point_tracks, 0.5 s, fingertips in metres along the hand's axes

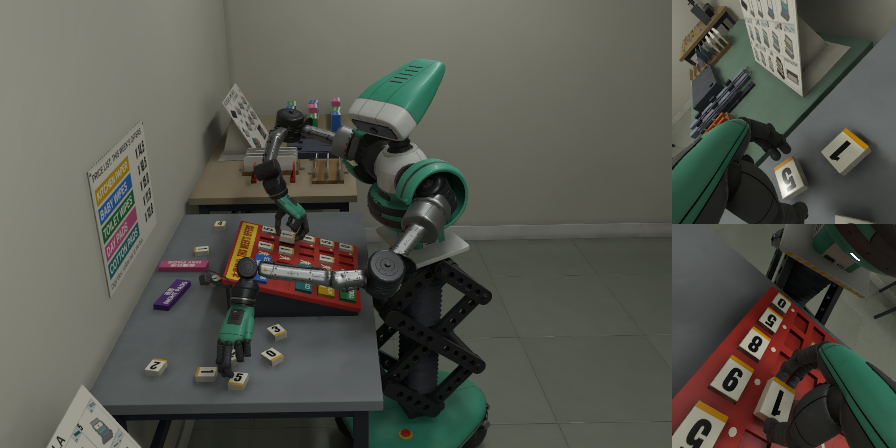R -147 31 2026, -24 89 39, 97 22 10, 41, tips 15 19 124, 24 75 125, 6 75 125, -10 43 56, -22 42 51. L -241 325 1538, 3 91 41, 22 -40 89, 57, tips 15 -10 124, 24 -82 126, 6 -83 126, -10 -40 66, -21 -39 59. Base. Camera 967, -2 -91 -41
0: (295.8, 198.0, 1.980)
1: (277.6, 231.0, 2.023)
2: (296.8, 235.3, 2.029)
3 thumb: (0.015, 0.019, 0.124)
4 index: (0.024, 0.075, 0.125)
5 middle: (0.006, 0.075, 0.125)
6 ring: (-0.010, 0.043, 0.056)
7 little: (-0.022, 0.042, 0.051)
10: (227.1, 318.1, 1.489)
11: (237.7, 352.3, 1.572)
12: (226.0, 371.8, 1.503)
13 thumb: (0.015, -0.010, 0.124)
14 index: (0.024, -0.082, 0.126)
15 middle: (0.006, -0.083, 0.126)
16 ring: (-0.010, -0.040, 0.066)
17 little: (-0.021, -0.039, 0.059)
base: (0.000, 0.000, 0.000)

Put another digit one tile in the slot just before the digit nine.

0: (295.6, 202.7, 1.981)
1: (280.0, 236.3, 2.025)
2: (294.8, 239.4, 2.030)
3 thumb: (0.017, 0.036, 0.120)
4 index: (0.023, 0.065, 0.123)
5 middle: (0.006, 0.066, 0.122)
6 ring: (-0.010, 0.044, 0.056)
7 little: (-0.021, 0.042, 0.051)
10: (227.1, 318.2, 1.489)
11: (237.7, 352.3, 1.572)
12: (226.0, 371.9, 1.503)
14 index: (0.024, -0.083, 0.126)
